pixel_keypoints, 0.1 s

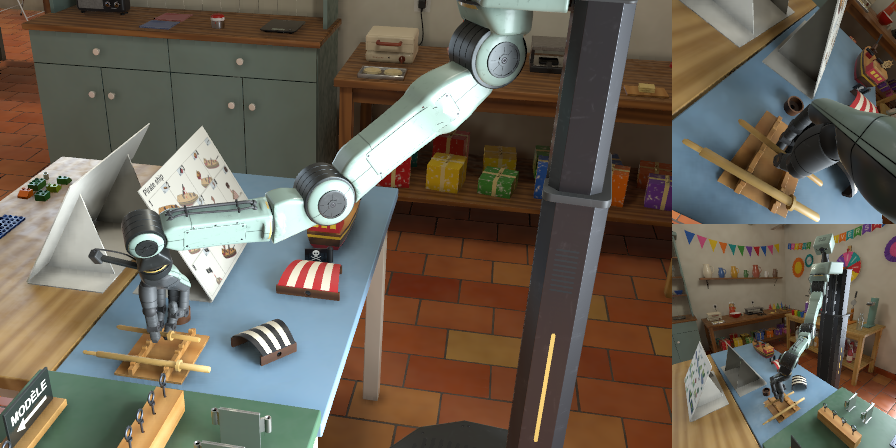R -357 216 1560, -8 98 21, 19 -19 96, 3, tips 20 46 149, 27 69 150, 5 67 150, -13 49 79. Base. Camera 963, 1 -89 -45

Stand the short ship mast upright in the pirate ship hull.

R323560504317649499321646496t500512496i500494498m500495498r500500500
